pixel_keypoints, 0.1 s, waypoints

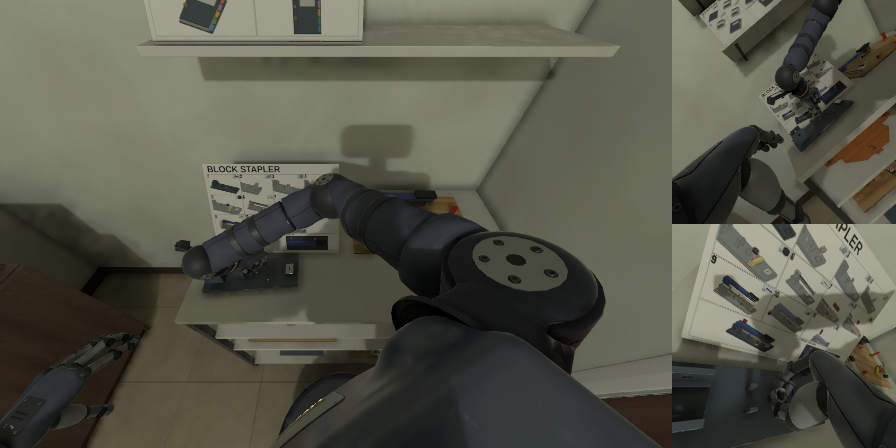R -253 132 690, 0 65 76, 43 -68 59, 13, tips 15 31 124, 24 60 126, 6 59 126, -10 43 56, -22 42 51. L -414 286 427, 7 27 96, -15 95 -26, 96, tips 15 12 123, 21 -106 124, 4 -106 125, -13 -107 122, -28 -104 102. Base. Head -41 49. Camera 1467, 0 -65 -76

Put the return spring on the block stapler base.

R405528499415566504420558494t501512497i498492497m500494498r500499500l501500501 L198770500 B500500501 E504499
